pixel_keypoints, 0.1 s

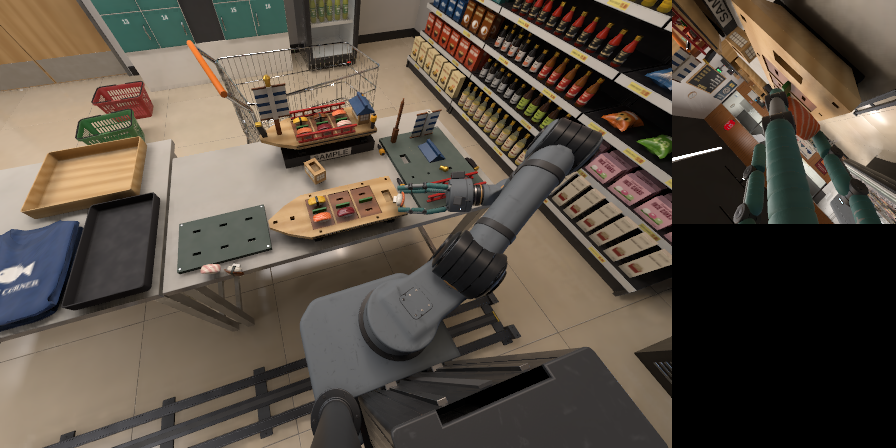R 218 -91 790, -94 -2 34, 28 52 81, 71. Base. Camera 728, 0 -53 -85

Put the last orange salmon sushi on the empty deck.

R604454502564442507566466497 B500500500
